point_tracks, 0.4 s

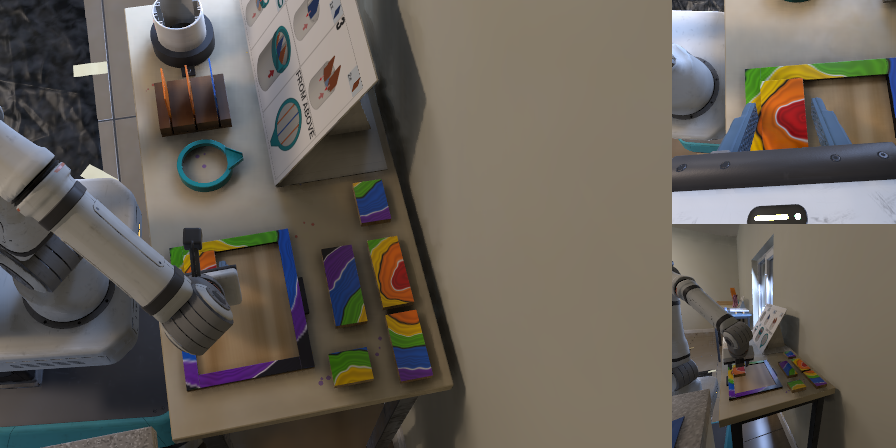R -205 75 1175, -15 -20 97, 98 -18 11, 56. Camera 1138, 4 -43 -90
0: (198.5, 294.7, 1.059)
1: (175.2, 276.7, 1.171)
2: (225.1, 267.6, 1.179)

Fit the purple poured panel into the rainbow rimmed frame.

0: (240.0, 294.1, 1.031)
1: (212.9, 277.8, 1.145)
2: (267.5, 266.9, 1.152)
